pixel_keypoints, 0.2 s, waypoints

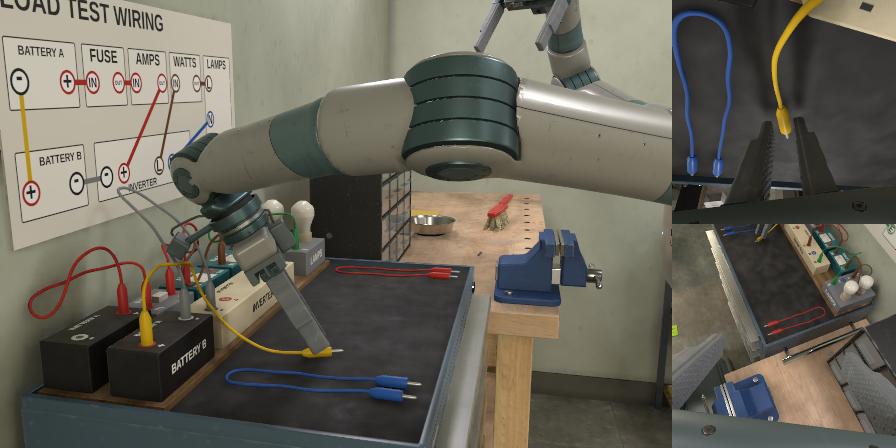R 347 -358 1323, -45 84 -29, -69 -13 71, 128. L -27 148 864, 50 83 23, -14 -19 97, 21. Base. Camera 344, -1 -98 -20

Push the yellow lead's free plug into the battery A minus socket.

R693165500 L432566502478670502482687502 B500500500
